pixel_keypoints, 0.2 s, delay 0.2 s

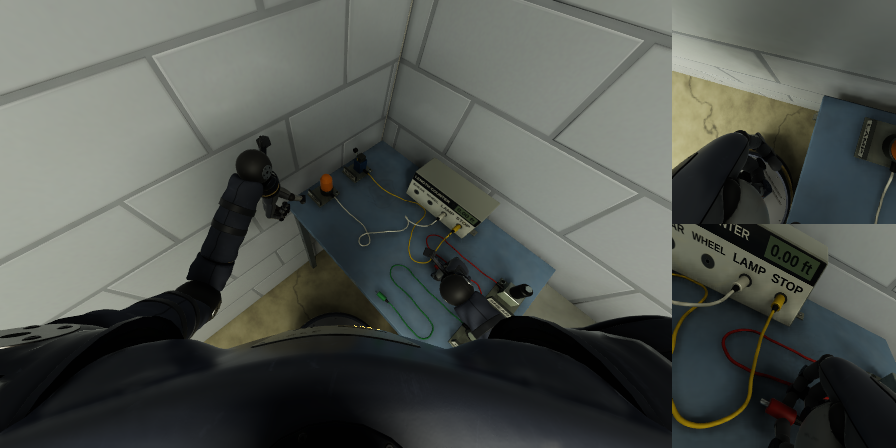R 344 157 749, -11 32 94, 83 -50 27, 3, tips 18 34 105, 18 59 108, 6 44 63, -10 42 56, -22 41 51. L -121 -53 682, 67 25 69, 74 -31 -60, 37, tips 15 -11 113, 15 -83 115, 7 -44 74, -10 -40 66, -21 -39 59. Base. Head 0 62. Camera 744, 0 -47 -88

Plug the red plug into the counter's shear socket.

R630544441602555452605553449t500502499i501495497m500500500r499501499l500500500 L424452501465469505455477497t500500500i500500499m500500500r500500500l500500500 B500500500 E501499
